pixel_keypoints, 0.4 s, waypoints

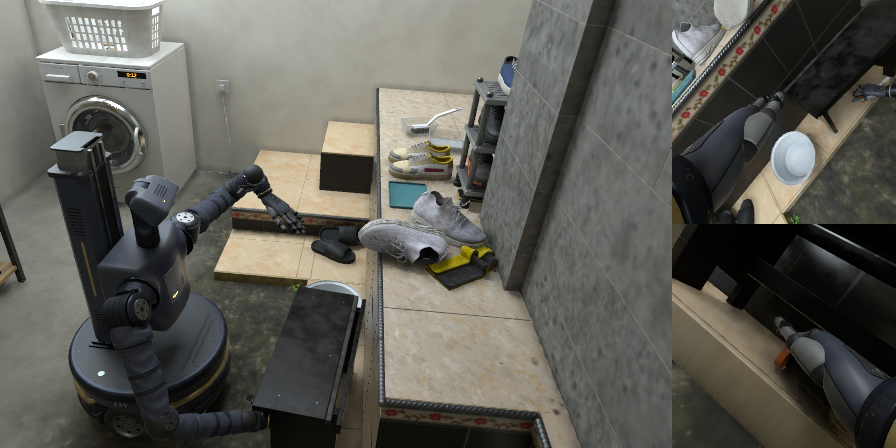R -112 688 1763, 60 56 58, 75 -65 -14, 0, tips 66 95 79, 21 62 99, 5 51 82, -12 48 72, -30 52 77. L -217 24 1828, -5 87 49, -90 -25 35, 29, tips 55 -104 74, 27 -143 97, 4 -153 102, -17 -142 101, -40 -122 85. Base. Camera 1564, 6 -85 -53

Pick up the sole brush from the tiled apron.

R430767494451787494456782495t498501501i501496496m500499495r500500496l501500500 L440465500436507499445510501i500502501m500501501r500501500l500499499 B500500500
